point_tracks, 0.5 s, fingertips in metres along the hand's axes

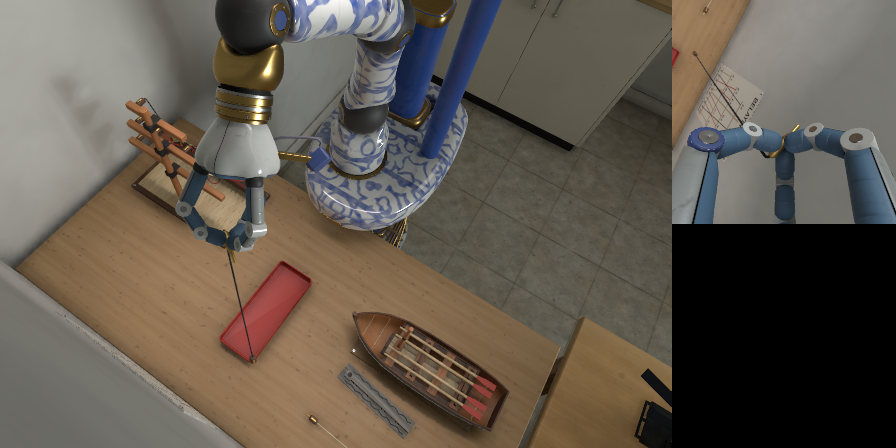R -125 25 559, -17 93 33, -35 26 -90, 6, tips 0 -11 132, 8 5 132, -10 7 132. Base. Camera 1152, 6 -47 -88
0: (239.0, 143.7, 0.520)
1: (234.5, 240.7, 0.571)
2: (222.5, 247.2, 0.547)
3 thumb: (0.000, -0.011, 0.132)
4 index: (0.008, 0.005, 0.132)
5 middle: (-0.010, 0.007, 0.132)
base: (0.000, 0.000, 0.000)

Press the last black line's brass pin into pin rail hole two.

0: (254.0, 136.8, 0.523)
1: (249.0, 232.7, 0.576)
2: (250.3, 239.5, 0.558)
3 thumb: (0.000, -0.007, 0.129)
4 index: (0.006, 0.004, 0.131)
5 middle: (-0.003, 0.001, 0.127)
